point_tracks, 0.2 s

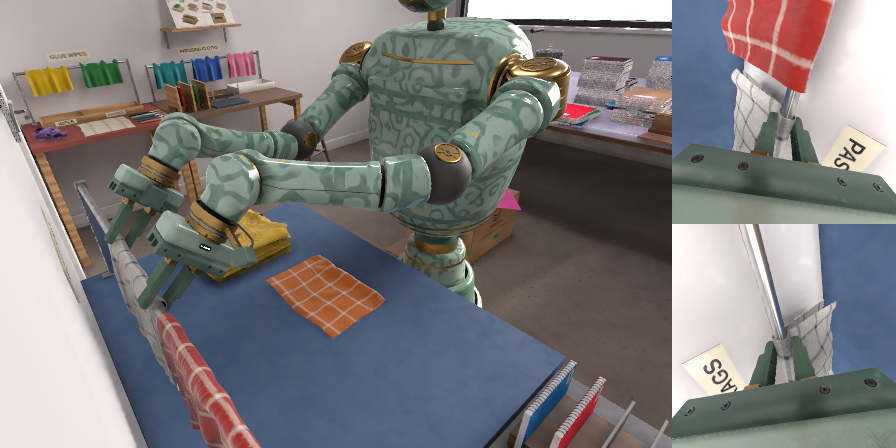R -383 27 710, -47 88 -8, 58 38 72, 21. L -253 108 564, -58 81 3, -57 -38 -73, 19. Base. Camera 1376, -4 -87 -50
0: (153.5, 179.3, 0.719)
1: (107.7, 234.0, 0.695)
2: (129.9, 242.0, 0.725)
10: (203.7, 230.4, 0.561)
11: (142.3, 296.2, 0.550)
12: (167.4, 303.0, 0.579)
base: (0.000, 0.000, 0.000)

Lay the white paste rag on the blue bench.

0: (154.2, 178.6, 0.720)
1: (109.5, 233.7, 0.697)
2: (130.0, 241.0, 0.724)
10: (204.3, 228.8, 0.561)
11: (144.0, 295.0, 0.551)
12: (168.0, 301.3, 0.578)
